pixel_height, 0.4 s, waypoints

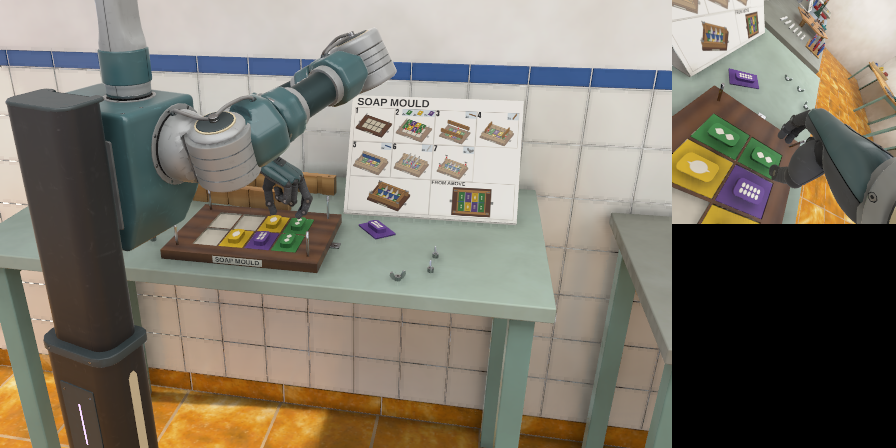R -111 568 1319, 0 100 1, 98 0 -20, 43, tips 15 18 125, 24 75 126, 6 76 125, -10 40 64, -22 40 57. Base. Camera 669, 0 42 91, 100 1 0

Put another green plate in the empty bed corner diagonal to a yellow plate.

R285206107499500499501t500500500i500500500m500500500r500500502l501499503 B500500500
